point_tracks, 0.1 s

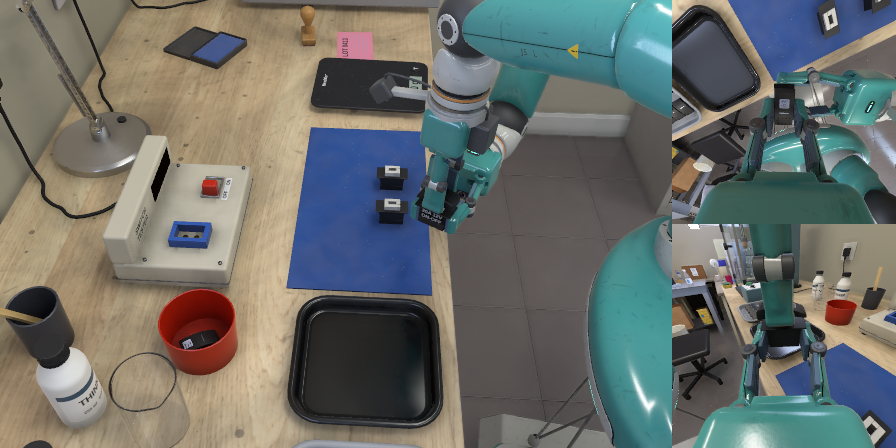R 132 -14 846, -53 60 -59, -85 -38 38, 38. L 132 -40 813, -3 70 71, 55 -59 60, 24. Camera 721, 0 -70 -72
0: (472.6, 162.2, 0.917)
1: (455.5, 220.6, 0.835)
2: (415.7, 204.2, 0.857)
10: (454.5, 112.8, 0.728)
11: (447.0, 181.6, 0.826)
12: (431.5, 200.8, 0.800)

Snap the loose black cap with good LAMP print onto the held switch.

0: (472.6, 162.2, 0.917)
1: (452.2, 219.1, 0.837)
2: (418.8, 205.4, 0.855)
10: (453.5, 118.3, 0.733)
11: (442.0, 191.1, 0.824)
12: (435.0, 200.0, 0.812)
